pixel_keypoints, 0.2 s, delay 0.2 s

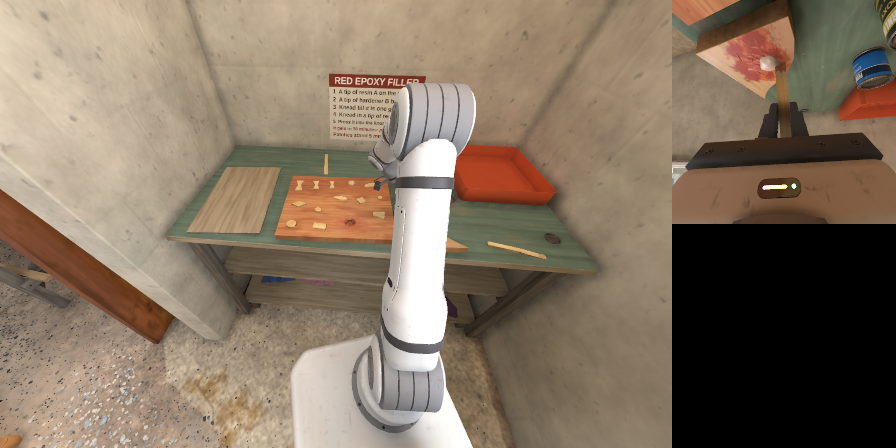R 296 -65 758, 69 63 35, 30 -69 66, 16. Base. Camera 627, 0 -68 -73

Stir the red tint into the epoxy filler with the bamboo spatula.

R564443469586484476585476468 B500500500
